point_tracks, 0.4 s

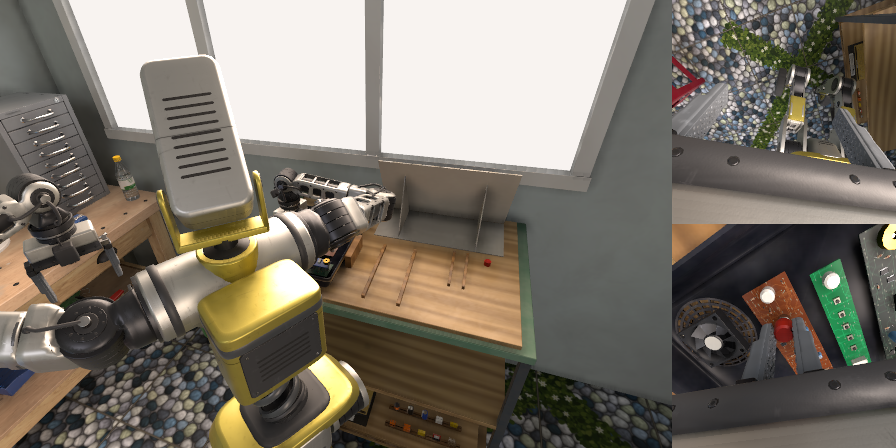R -138 42 1214, 5 83 56, 58 -48 66, 19. L -513 120 750, 5 83 56, 79 -37 48, 110. Base. Camera 768, -5 -83 -56
0: (289.0, 204.6, 1.147)
1: (289.6, 238.5, 1.201)
2: (297.3, 232.6, 1.227)
10: (57.2, 233.8, 0.683)
11: (119.1, 267.6, 0.781)
12: (47.9, 296.0, 0.719)
base: (0.000, 0.000, 0.000)

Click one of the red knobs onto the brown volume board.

0: (289.5, 207.6, 1.153)
1: (291.9, 239.7, 1.214)
2: (295.9, 236.7, 1.227)
10: (57.3, 233.8, 0.683)
11: (119.2, 267.6, 0.781)
12: (47.9, 296.0, 0.719)
